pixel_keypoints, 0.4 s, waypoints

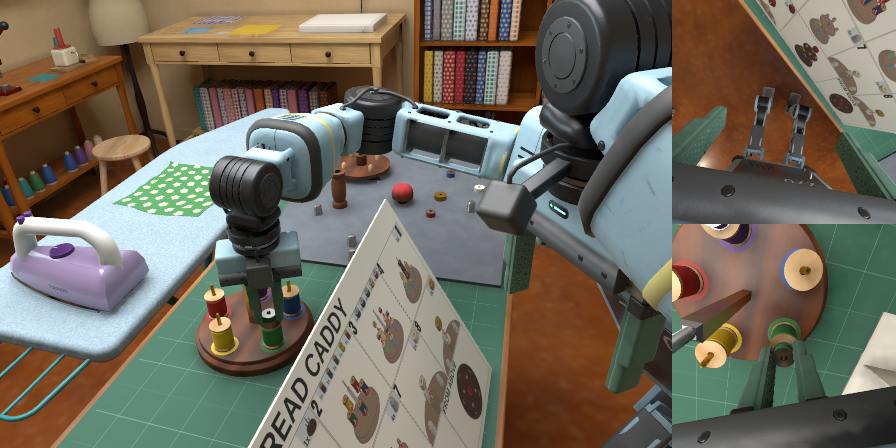R -98 129 780, 7 85 52, 99 -13 8, 19. L 179 76 418, 7 85 52, -33 -47 82, 110. Base. Camera 592, -7 -85 -52

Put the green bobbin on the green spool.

R421533504421637504444632503 B500500500
